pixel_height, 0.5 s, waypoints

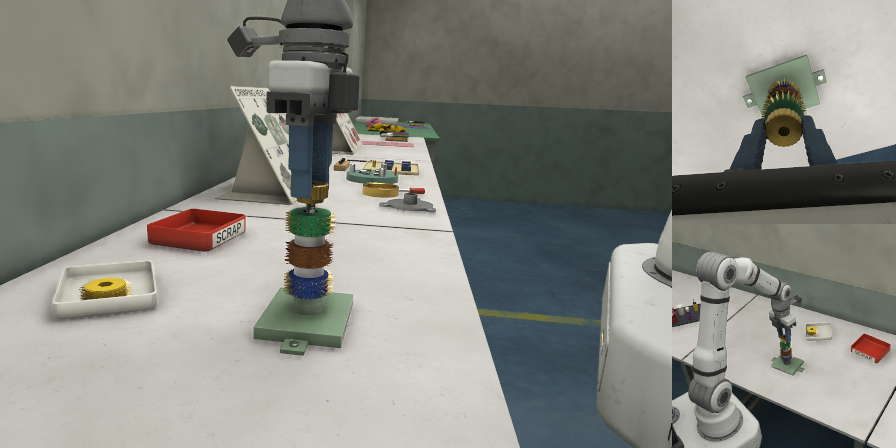R -23 94 533, 0 100 0, 37 0 93, 36. Camera 254, 1 25 97, 100 -4 0

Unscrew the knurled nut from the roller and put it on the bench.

R259180157500503500464
